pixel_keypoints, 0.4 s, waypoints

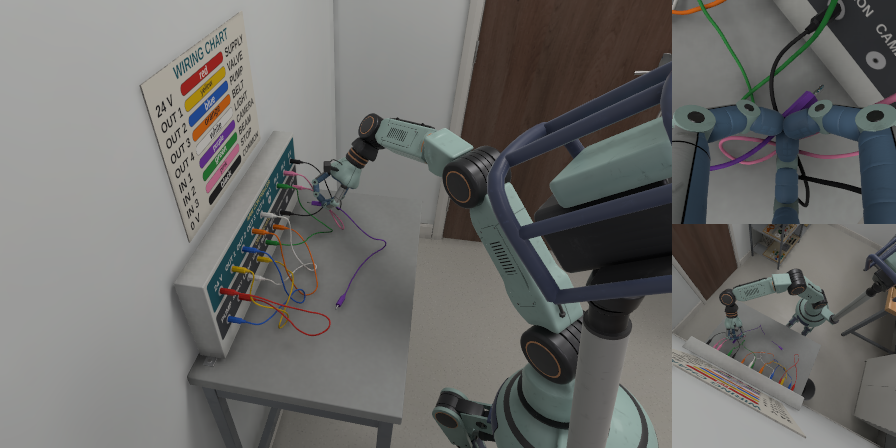R -39 -53 1228, -58 75 33, -22 -53 82, 2, tips 0 -9 132, 8 4 128, -7 7 133. Base. Camera 829, -2 -77 -64

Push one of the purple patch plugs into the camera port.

R492422523468471524468468519t500506496i499499500m508492493 B500500500
